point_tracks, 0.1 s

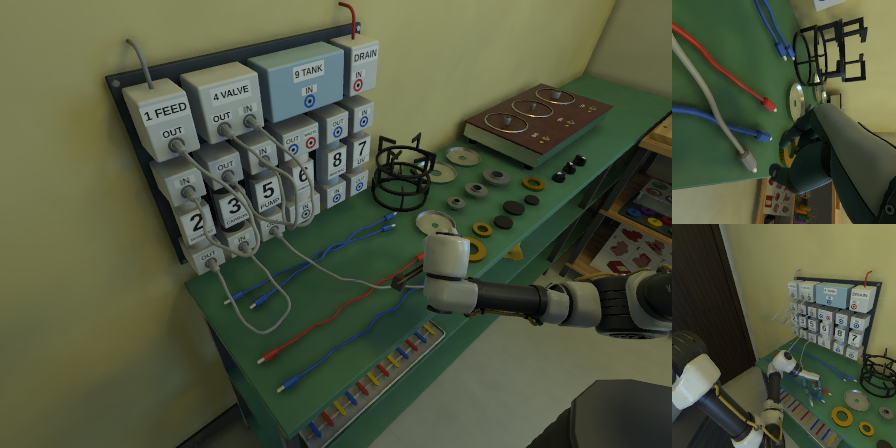R 255 95 838, 53 53 66, -24 -65 72, 12, tips 15 28 124, 15 66 125, 7 43 74, -10 41 66, -21 40 59. Base. Camera 1481, 1 -74 -67
0: (427.8, 238.4, 0.759)
1: (450.5, 270.2, 0.827)
2: (444.0, 259.9, 0.850)
3: (0.015, 0.028, 0.124)
4: (0.015, 0.066, 0.125)
5: (0.007, 0.043, 0.074)
6: (-0.010, 0.041, 0.066)
7: (-0.021, 0.040, 0.059)
base: (0.000, 0.000, 0.000)

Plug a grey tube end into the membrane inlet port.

0: (427.2, 238.6, 0.760)
1: (450.1, 270.4, 0.827)
2: (443.5, 260.0, 0.850)
6: (-0.010, 0.041, 0.065)
7: (-0.021, 0.039, 0.059)
